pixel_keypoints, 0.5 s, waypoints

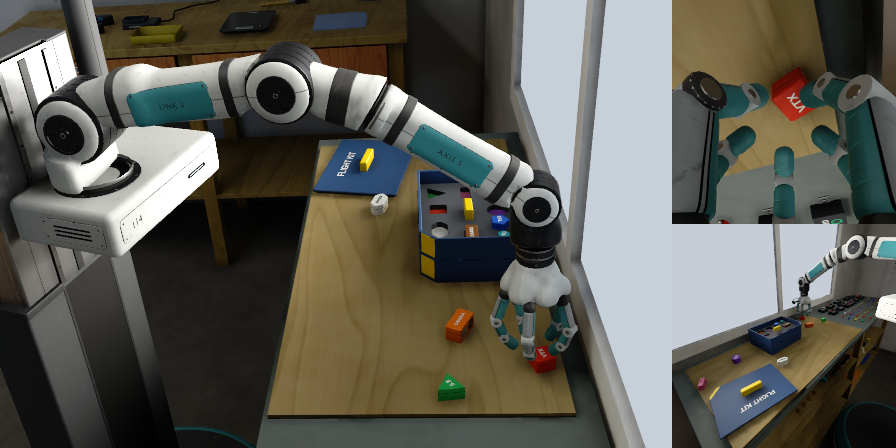R 321 187 1278, 10 89 44, 23 41 -88, 49, tips 0 -33 147, 31 -10 147, 19 26 147, -19 26 147, -31 -10 147. Base. Camera 1708, -8 -85 -52

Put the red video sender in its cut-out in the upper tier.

R706599511694674512715711510t500500500i500500500m500500500r500500500l500500500 B500500500
